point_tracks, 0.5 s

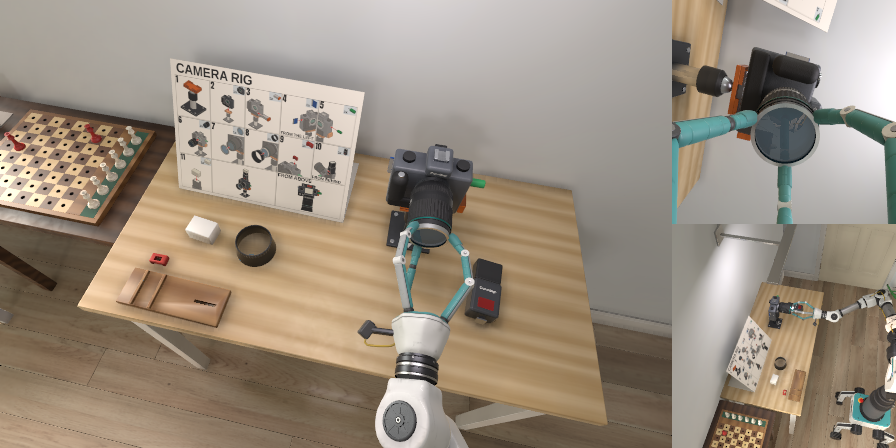R 158 26 649, 20 -83 52, 27 -47 -84, 63, tips 0 -37 199, 34 20 199, -33 20 199. Base. Camera 767, 2 -53 -85
0: (421.2, 303.8, 0.586)
1: (415.9, 248.2, 0.684)
2: (439.1, 227.2, 0.614)
3: (0.000, -0.037, 0.199)
4: (0.034, 0.020, 0.199)
5: (-0.033, 0.020, 0.199)
base: (0.000, 0.000, 0.000)

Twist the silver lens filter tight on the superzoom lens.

0: (420.5, 303.3, 0.585)
1: (408.9, 241.8, 0.670)
2: (444.2, 233.5, 0.626)
3: (0.000, -0.012, 0.193)
4: (0.002, 0.001, 0.189)
5: (-0.001, 0.001, 0.189)
